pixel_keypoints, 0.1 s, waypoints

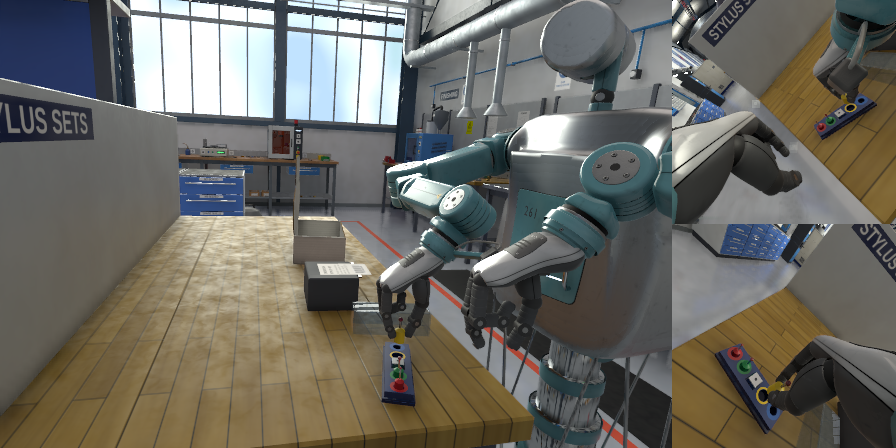R 103 173 643, -4 98 20, -99 -1 -17, 5, tips 15 31 124, 16 58 126, 7 45 62. L 195 138 477, -5 98 21, 100 4 4, 15, tips 15 -26 124, 15 -68 125, 6 -44 74. Base. Camera 365, 5 -98 -21

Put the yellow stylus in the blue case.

R567563504567666503555667504t501510497i502490497m500500500 L672526500670669499646667500t500501500i500500500m500501499 B500500500
